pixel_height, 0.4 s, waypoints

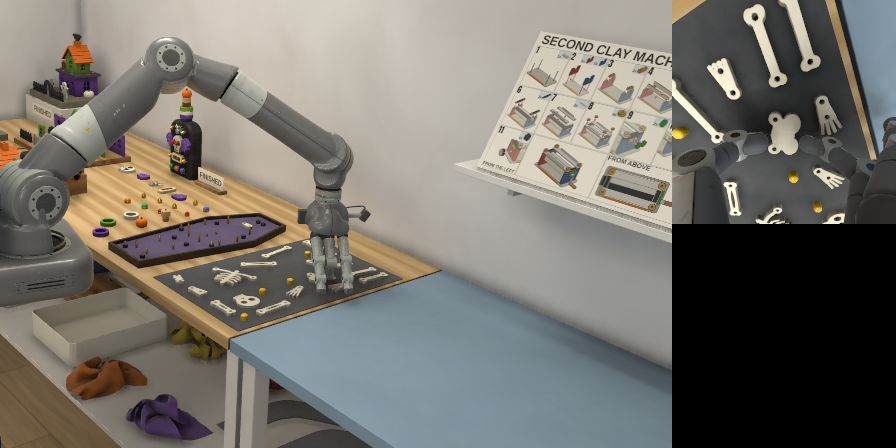R 26 769 1820, 0 100 -1, 23 0 -97, 37, tips 0 -31 158, 30 124 157, 0 29 160, -30 124 157. Base. Camera 786, 3 34 94, 100 -7 0

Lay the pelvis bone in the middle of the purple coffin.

R321275009500499500501t500500500i500500500m500500500r500500500 B500500500
